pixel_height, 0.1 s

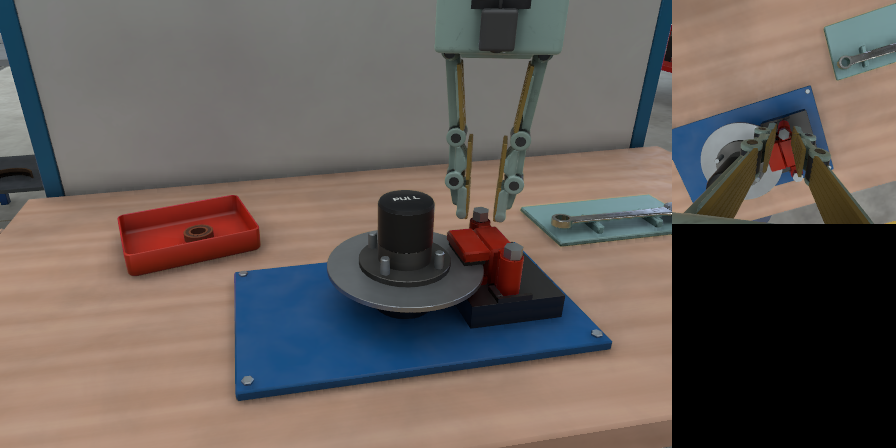R 161 257 584, 0 100 0, 96 0 -27, 28. Camera 372, -1 44 90, 100 3 0

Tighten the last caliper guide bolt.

R481196114500477500500
